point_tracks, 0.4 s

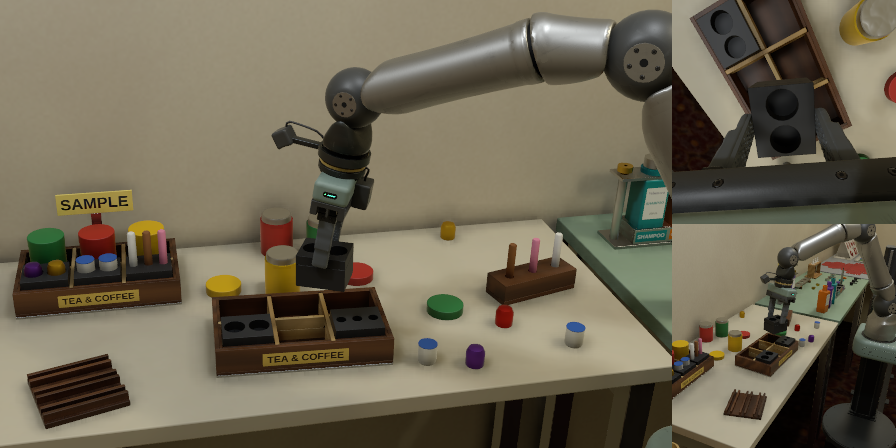R -13 33 1292, -17 87 46, 22 -42 88, 57. Camera 1573, 2 -90 -44
0: (340.4, 169.0, 1.237)
1: (319.0, 259.1, 1.258)
2: (331.8, 234.5, 1.326)

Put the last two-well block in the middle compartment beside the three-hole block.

0: (318.6, 195.4, 1.225)
1: (305.2, 286.6, 1.245)
2: (302.6, 262.3, 1.306)
